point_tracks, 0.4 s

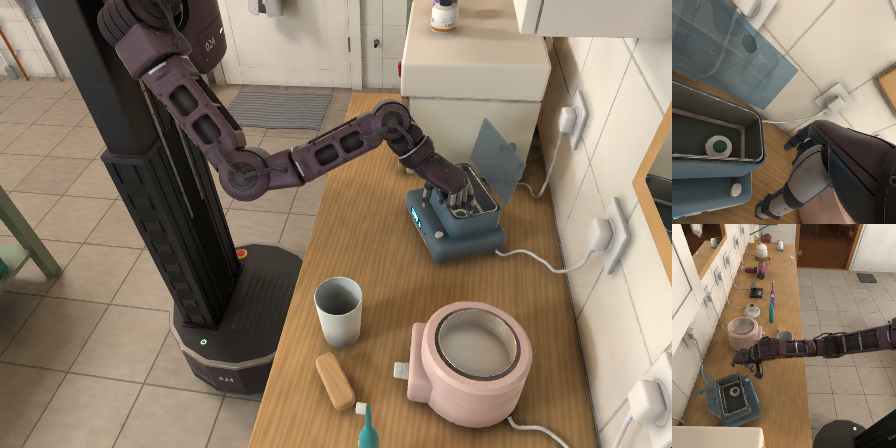R 207 -30 883, 13 78 61, 91 16 -40, 47, tips 13 -2 105, 13 78 105, 5 37 62, -8 34 55, -18 32 50. Camera 753, -6 -71 -71
0: (448.3, 149.5, 0.810)
1: (429.4, 204.0, 0.896)
2: (465.9, 209.2, 0.870)
3: (0.013, -0.002, 0.105)
4: (0.013, 0.078, 0.105)
5: (0.005, 0.037, 0.062)
6: (-0.008, 0.034, 0.055)
7: (-0.018, 0.032, 0.050)

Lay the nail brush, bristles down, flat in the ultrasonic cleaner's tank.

0: (408.3, 176.5, 0.767)
1: (400.1, 239.7, 0.835)
2: (437.5, 237.1, 0.816)
3: (0.013, 0.000, 0.105)
4: (0.012, 0.078, 0.106)
5: (0.005, 0.037, 0.061)
6: (-0.009, 0.034, 0.055)
7: (-0.018, 0.033, 0.050)
